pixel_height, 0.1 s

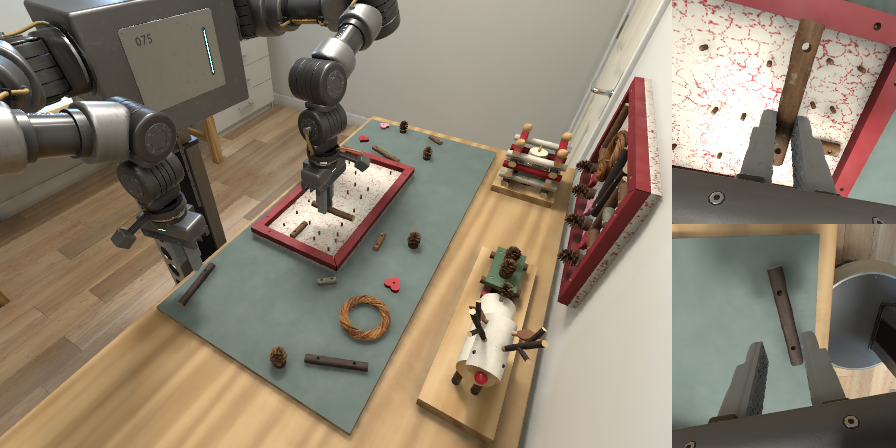R -292 537 478, 1 100 0, -94 1 34, 29. L -25 538 651, 0 100 0, -51 0 -86, 14. Base. Camera 630, 0 68 74, 100 0 0

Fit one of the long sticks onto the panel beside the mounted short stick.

R188260093 L316209078500501500486 B500500500
